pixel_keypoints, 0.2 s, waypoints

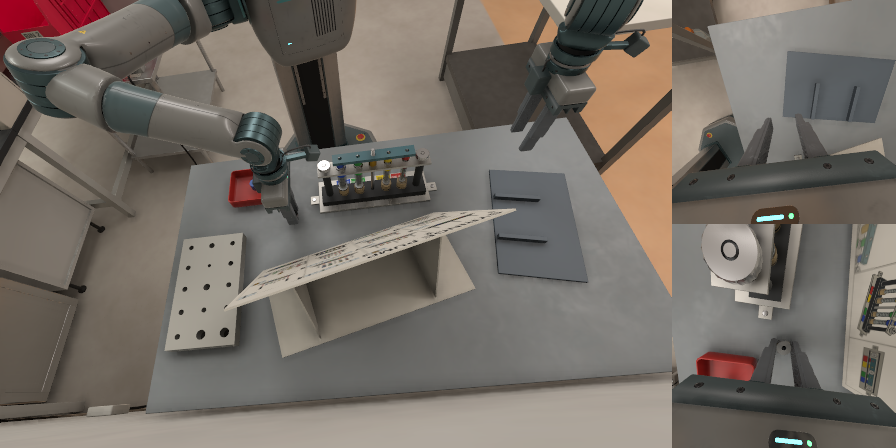R -107 -25 751, 10 46 88, 7 88 -47, 26. L 396 -187 654, 10 46 88, 7 88 -47, 42. Camera 659, -10 -46 -88

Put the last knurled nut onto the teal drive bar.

R442434473455472469455482485 L713296500689384500679351500
